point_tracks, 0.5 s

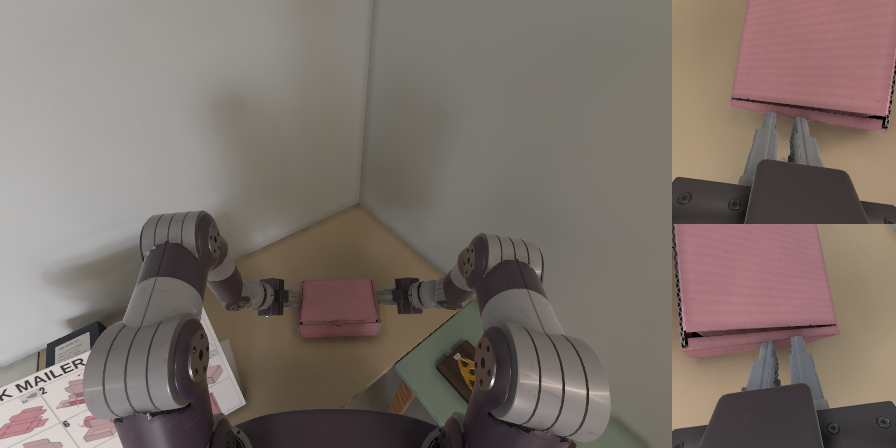R 143 222 837, -59 25 77, -2 -96 29, 16. L -129 225 830, 48 28 83, 3 94 -34, 16. Base. Camera 827, 0 -72 -69
0: (414.4, 294.4, 0.745)
1: (382.7, 302.6, 0.832)
2: (381.9, 290.4, 0.842)
10: (264.3, 295.6, 0.730)
11: (291.8, 304.5, 0.824)
12: (292.1, 292.0, 0.836)
base: (0.000, 0.000, 0.000)

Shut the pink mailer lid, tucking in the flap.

0: (409.9, 267.2, 0.772)
1: (380.9, 288.7, 0.837)
2: (379.4, 277.9, 0.859)
10: (262.1, 269.4, 0.771)
11: (292.4, 290.3, 0.832)
12: (293.3, 279.6, 0.856)
